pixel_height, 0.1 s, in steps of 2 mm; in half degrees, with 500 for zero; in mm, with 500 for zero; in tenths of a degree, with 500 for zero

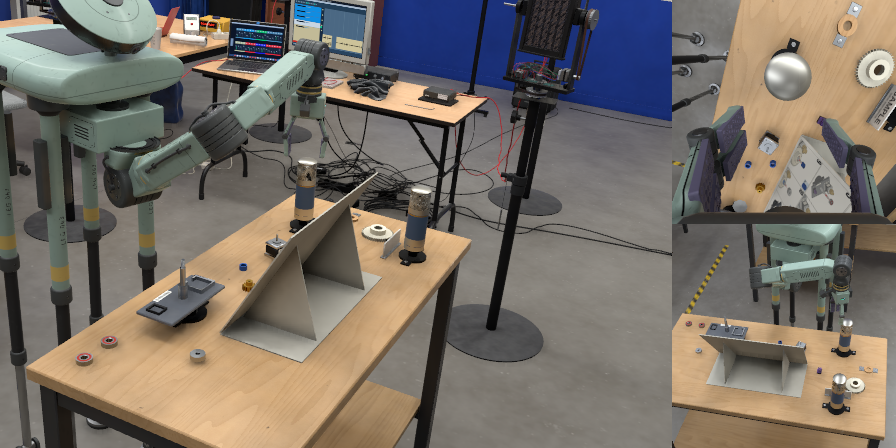R -25 659 1888, 0 100 0, 100 0 -8, 76. Base. Camera 1752, 3 41 91, 100 -8 0

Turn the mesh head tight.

R300156545500500500500 B500500500
